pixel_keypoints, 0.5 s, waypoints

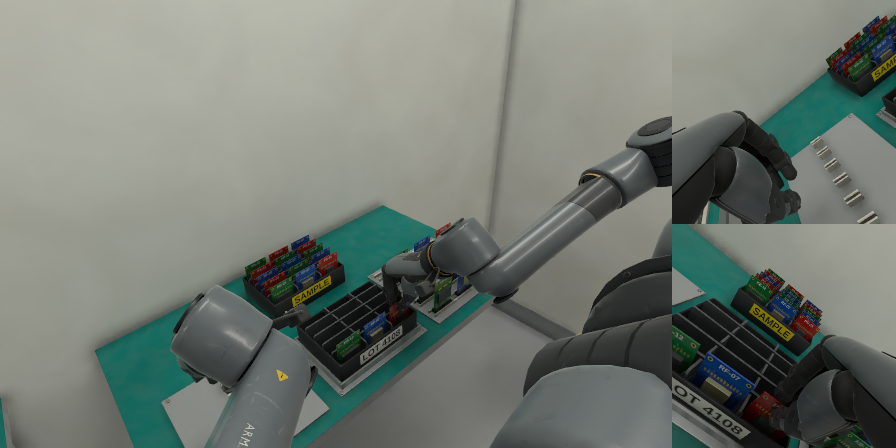R 123 154 813, 2 83 56, -65 -42 63, 0, tips 16 40 123, 24 53 125, 6 53 124, -13 42 57. L -155 211 581, 4 82 57, 63 42 -65, 10, tips 16 -34 123, 25 -60 124, 6 -60 124, -13 -40 67. Camera 643, -9 -85 -52

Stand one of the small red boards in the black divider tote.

R567545501566622501558614501t500499500i500501500m500501500r500500500 L369636500392735503384718497t500500500i500500500m500500500r500500500
